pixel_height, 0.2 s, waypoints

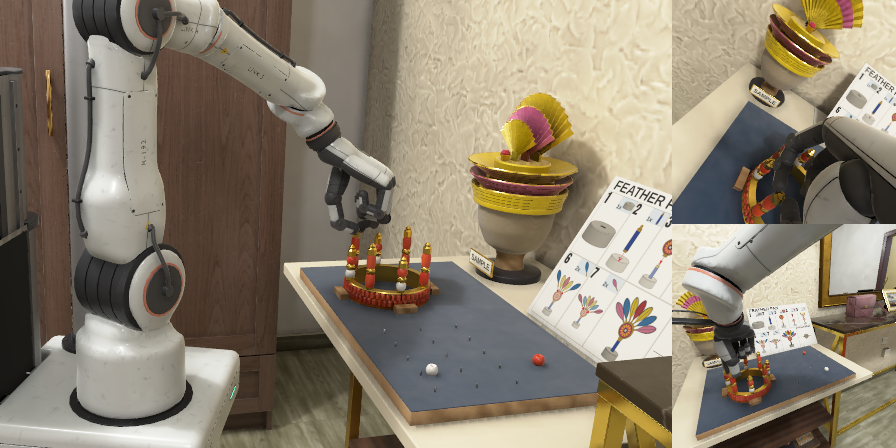R 67 402 1362, 0 100 1, 98 0 19, 0, tips 14 55 155, 36 76 158, 9 64 99, -14 59 88, -31 58 79. Camera 527, 2 27 96, 100 -6 0

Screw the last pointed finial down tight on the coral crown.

R357234124t508502498i495496497m500500499r500500500l500500500
